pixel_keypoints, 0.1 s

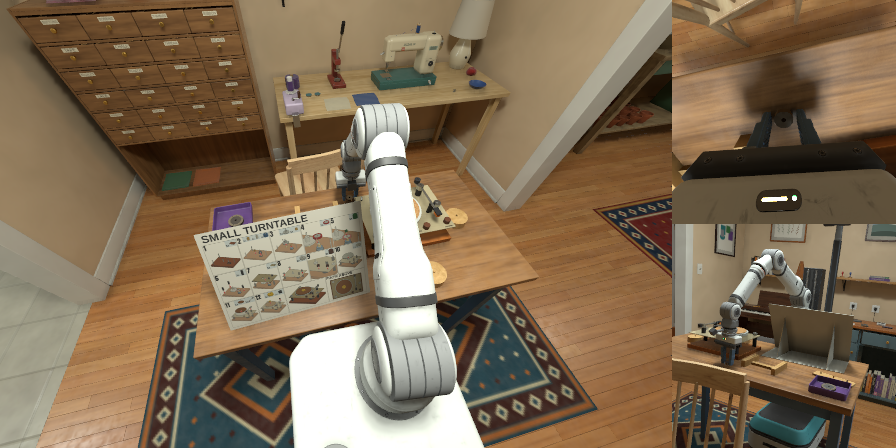R 56 -111 1021, 0 62 79, 99 -9 6, 35. Base. Head -11 51. Camera 1546, 0 -62 -78

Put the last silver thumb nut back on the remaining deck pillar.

R514424500510459501515458499 B500500500
